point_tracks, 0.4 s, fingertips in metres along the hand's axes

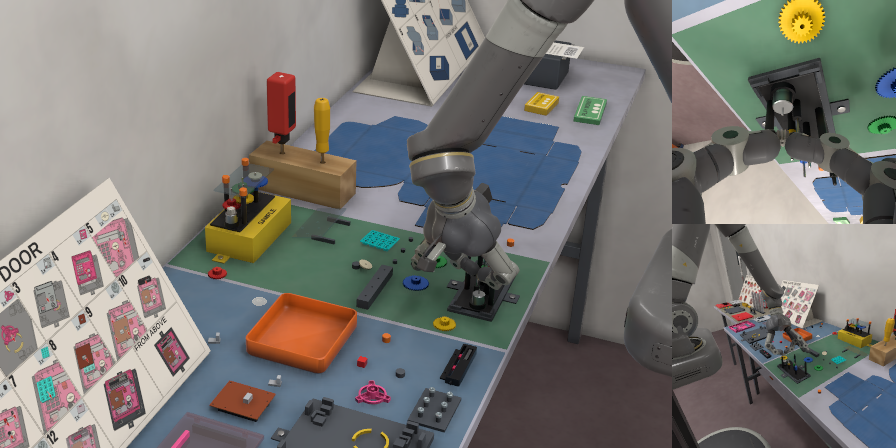R 223 78 1721, 29 61 74, -72 -37 59, 3, tips 0 -15 158, 30 103 173, 0 11 160, -30 101 173. Base. Camera 1002, 1 -86 -50
0: (462.6, 226.1, 1.633)
1: (483.9, 276.2, 1.714)
2: (472.2, 270.3, 1.728)
3 thumb: (0.000, -0.015, 0.158)
4 index: (0.030, 0.103, 0.173)
5 middle: (0.000, 0.011, 0.160)
6 ring: (-0.030, 0.101, 0.173)
base: (0.000, 0.000, 0.000)

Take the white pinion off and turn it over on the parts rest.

0: (462.6, 223.8, 1.631)
1: (483.4, 273.5, 1.713)
2: (473.2, 268.4, 1.725)
3 thumb: (0.000, -0.012, 0.156)
4 index: (0.030, 0.101, 0.174)
5 middle: (0.000, 0.006, 0.157)
6 ring: (-0.030, 0.094, 0.176)
